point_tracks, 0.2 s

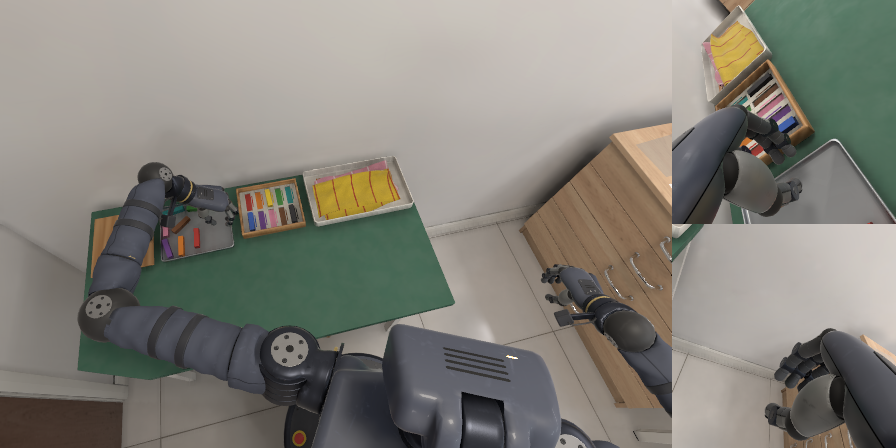R 524 158 859, -2 32 95, 6 -95 32, 25, tips 15 27 125, 21 67 125, 4 67 125, -12 67 121, -28 69 109. L -321 -8 969, -10 49 87, -97 13 -19, 22, tips 15 -28 124, 23 -65 125, 6 -66 125, -10 -40 66, -21 -39 59. Base. Camera 924, 3 -47 -88
0: (581.8, 279.4, 0.745)
1: (549.2, 296.6, 0.852)
2: (546.8, 278.2, 0.866)
3: (0.015, 0.027, 0.125)
4: (0.021, 0.067, 0.125)
5: (0.004, 0.067, 0.125)
6: (-0.012, 0.067, 0.121)
7: (-0.028, 0.069, 0.109)
10: (210.5, 196.0, 0.866)
11: (211.6, 221.1, 0.965)
12: (227.3, 219.1, 0.973)
13: (0.015, -0.028, 0.124)
14: (0.023, -0.065, 0.125)
15: (0.006, -0.066, 0.125)
16: (-0.010, -0.040, 0.066)
17: (-0.021, -0.039, 0.059)
base: (0.000, 0.000, 0.000)

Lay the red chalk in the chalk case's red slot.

3: (0.015, 0.026, 0.124)
10: (193.6, 201.0, 0.861)
11: (198.4, 225.5, 0.962)
12: (214.1, 223.2, 0.969)
13: (0.015, -0.029, 0.124)
15: (0.006, -0.065, 0.125)
17: (-0.021, -0.039, 0.060)
